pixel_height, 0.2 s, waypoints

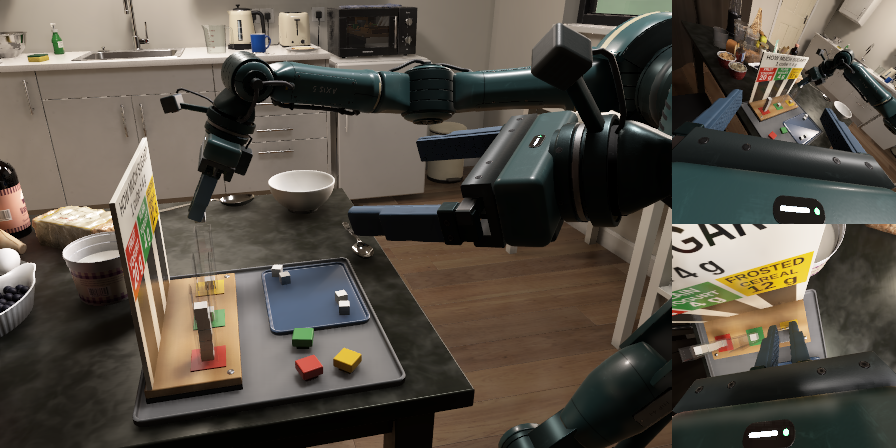R -212 292 723, -43 90 -10, -20 1 98, 15. L 51 137 393, -80 22 55, 52 -20 83, 110. Base. Camera 454, -1 40 91, 100 2 0

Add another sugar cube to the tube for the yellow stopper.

R198215151501500500498 L402180316
